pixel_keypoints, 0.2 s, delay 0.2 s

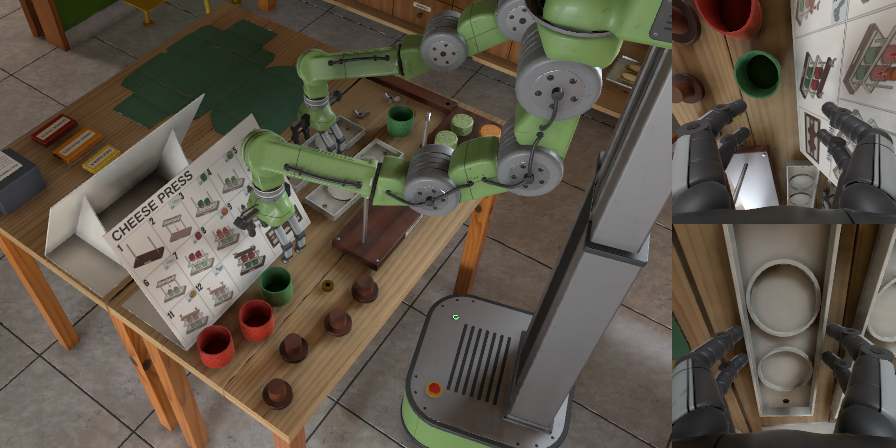R -46 -196 1711, 1 65 76, 77 48 -41, 91, tips 18 -52 147, 18 54 147, -18 54 147, -18 -54 146. L -129 33 1395, 0 64 77, -73 -52 44, 84, tips 18 50 146, 18 -50 147, -18 -50 147, -18 49 147. Base. Camera 1203, 0 -65 -76

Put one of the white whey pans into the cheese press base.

R480336503469378500495399506t500512500i500478500m500478500r500523499 L434465500421501501456543499t500500500i500500500m500500500r500500500 B500500500
